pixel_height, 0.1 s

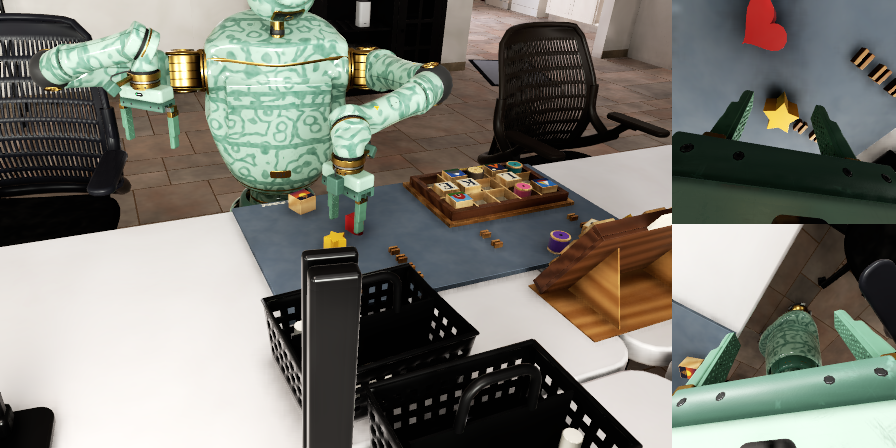R -403 487 1242, -1 100 -1, -93 0 37, 110. L 37 603 1090, 0 100 1, 67 1 -74, 68. Base. Camera 681, 1 49 87, 100 -3 0

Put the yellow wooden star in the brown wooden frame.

R151137195500500500500 L338223077499499500500
